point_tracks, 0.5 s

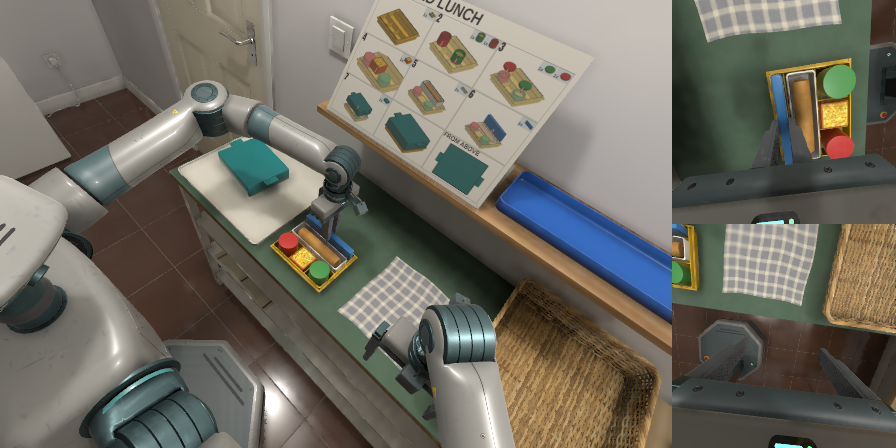R 113 285 602, -12 59 80, 72 60 -34, 128. L -18 24 939, -11 59 80, -68 54 -49, 18. Base. Camera 825, 11 -59 -80
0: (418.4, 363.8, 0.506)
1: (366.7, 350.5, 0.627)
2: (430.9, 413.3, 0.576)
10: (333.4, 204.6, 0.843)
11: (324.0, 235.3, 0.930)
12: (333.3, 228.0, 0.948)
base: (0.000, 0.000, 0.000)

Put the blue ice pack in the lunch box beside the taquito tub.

0: (418.2, 363.7, 0.506)
1: (366.6, 350.6, 0.627)
2: (430.9, 413.3, 0.576)
10: (333.3, 204.7, 0.843)
11: (322.3, 236.7, 0.926)
12: (334.9, 226.7, 0.952)
